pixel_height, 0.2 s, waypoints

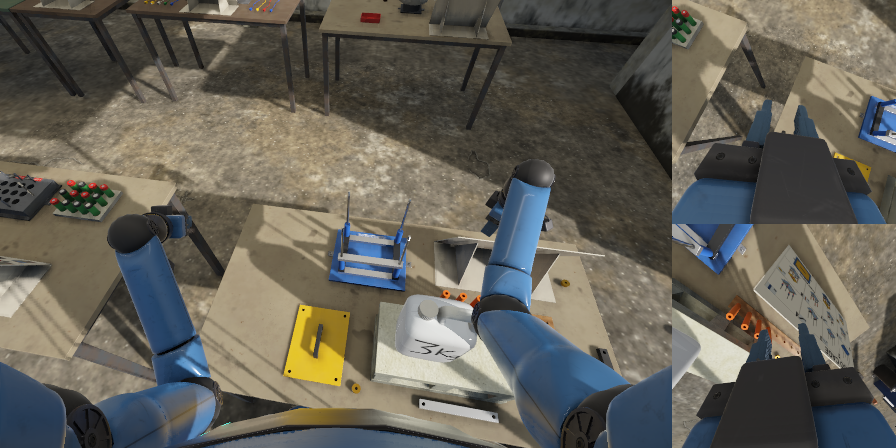R 436 688 489, 7 99 13, 68 -14 72, 40. L -400 625 455, -14 74 66, 99 10 9, 34. Base. Head 0 54. Camera 1040, 0 81 58, 100 0 0

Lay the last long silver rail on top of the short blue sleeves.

R492224351500500500500 L178221415500500500500 B500495437
